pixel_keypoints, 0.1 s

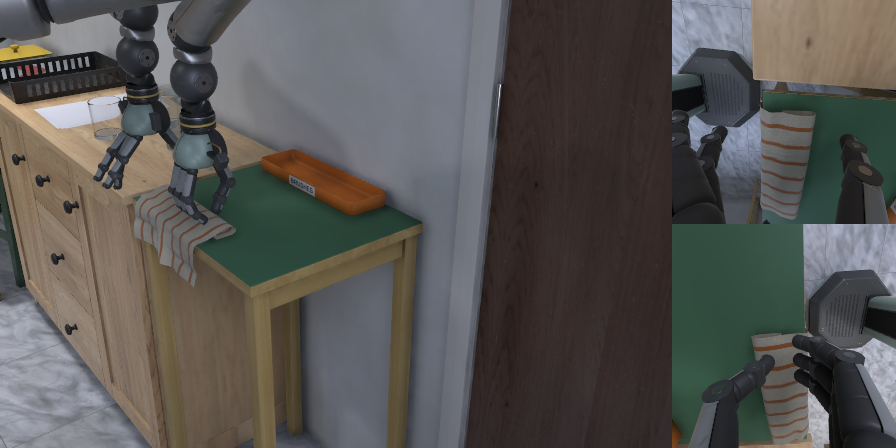R -231 -28 1275, 0 90 44, -79 28 -55, 20, tips 0 -20 145, 23 18 147, 0 18 147, -23 18 147. L -363 -102 1425, 1 90 44, 79 -27 55, 126, tips 0 75 145, 23 -101 131, 0 -73 147, -23 -101 130. Base. Camera 589, 0 -90 -44

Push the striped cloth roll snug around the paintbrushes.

R364380500392466510348484489t500472506i500545503m500532505r500545502 L310335500t500500499i500499498m500500500r500499499 B500500500
